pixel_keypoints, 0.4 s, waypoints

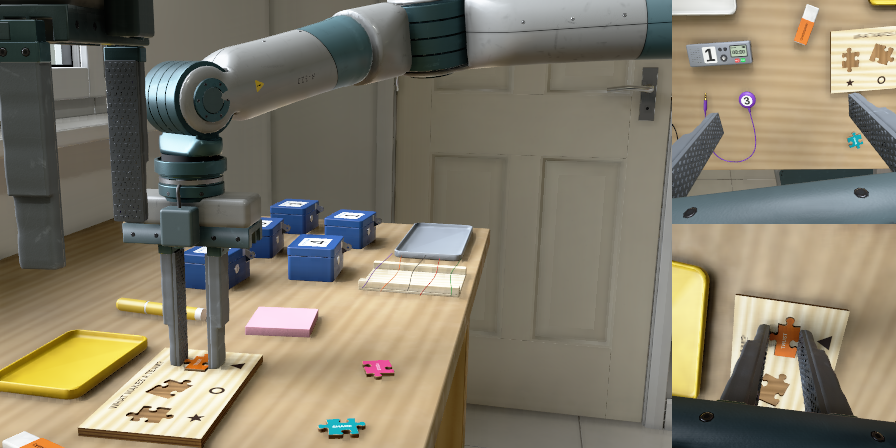R -142 132 791, 0 98 21, 98 4 -18, 29. L -164 0 518, 0 98 21, 11 -20 97, 128. Camera 314, 0 -98 -21

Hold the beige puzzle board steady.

R358521500335686501390693499 L245225500
